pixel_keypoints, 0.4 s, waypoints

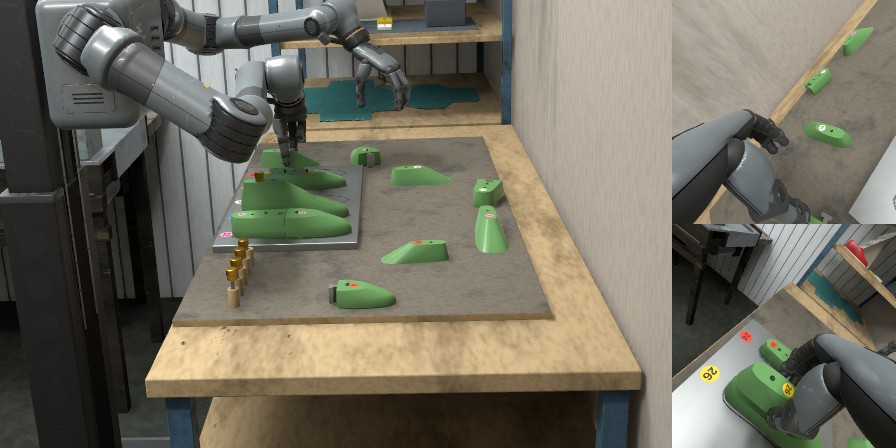R -104 -145 2102, 4 95 32, 4 -32 95, 32, tips 17 21 123, 26 70 125, 6 71 124, -13 42 57. L 100 -273 2216, 4 95 32, -91 -9 39, 74, tips 17 -1 123, 28 -92 125, 6 -92 125, -13 -40 66. Base. Camera 634, -4 -95 -32

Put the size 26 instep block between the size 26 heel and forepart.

R447319501450405504451398498t502519496i499491498m500492497r500499500 L542238500523317501564319499t500500500i500500500m500499500r500500500 B500500500
